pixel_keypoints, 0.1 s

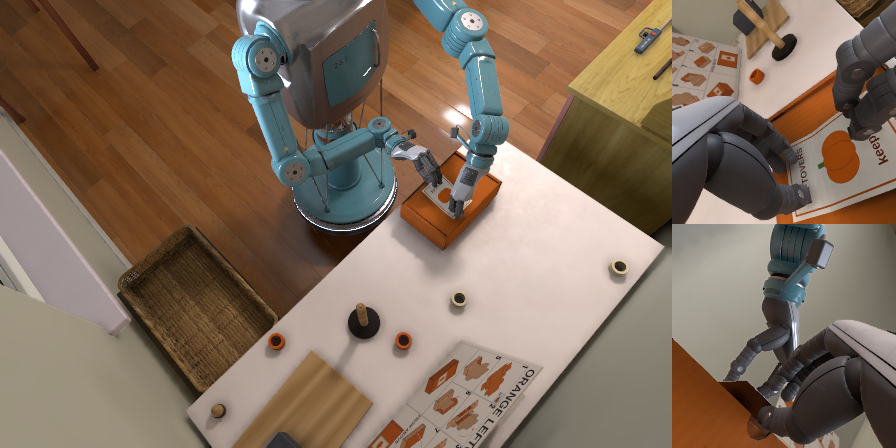R 265 -114 1266, 52 85 5, 22 -8 -97, 17, tips 16 29 124, 21 61 125, 4 61 125. L 329 -53 1242, 17 45 88, 48 -81 33, 23, tips 15 -27 125, 21 -65 125, 4 -66 125. Base. Camera 2021, -11 -43 -90

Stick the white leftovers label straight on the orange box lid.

R572377503592436506598432500t499496501i500500500m500500500 L625436507626459507618481506t500500501i501494502m500499500 B500500500
